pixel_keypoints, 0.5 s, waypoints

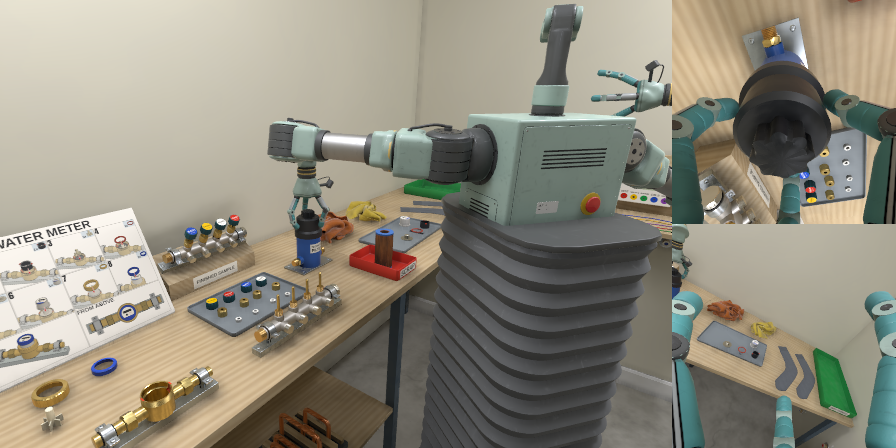R 775 -372 1186, -82 -12 56, 58 -26 78, 142, tips 0 -82 147, 71 41 147, -71 41 147. L -92 -7 1313, 0 95 33, 92 13 -37, 79, tips 0 46 146, 36 -32 146, -45 -15 146. Base. Camera 575, 0 -95 -33

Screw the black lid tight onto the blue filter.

R810308500 L470438499489495495455487502t500517501i518501501m490484501 B500500500
